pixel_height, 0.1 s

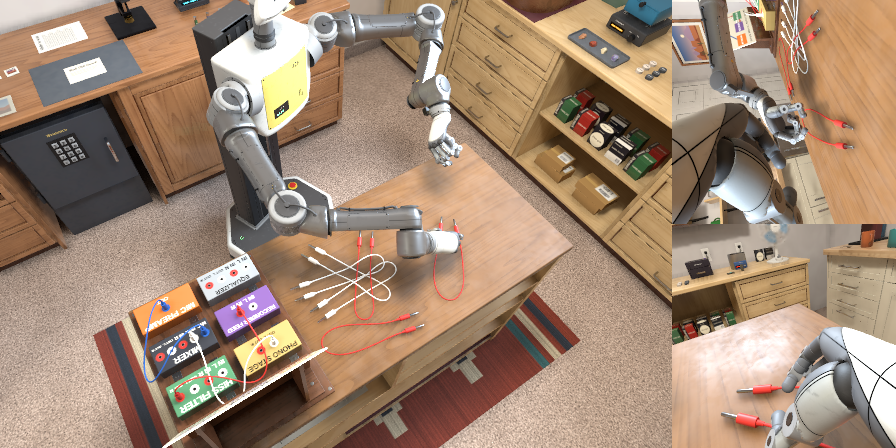R 356 1229 788, 12 74 66, 98 0 -19, 11, tips 16 31 122, 18 71 124, 7 47 80, -11 43 71. L 395 1119 993, 66 56 -50, 60 0 80, 12, tips 16 -31 122, 18 -71 123, 7 -47 80, -11 -43 71. Base. Camera 1288, 1 83 55, 100 -2 0

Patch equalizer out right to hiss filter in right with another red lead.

R442231048500501500501t500500500i499499500m500500500r500500500 L453159169500500500501t500500500i499500500m499500500r500500500 B500500500
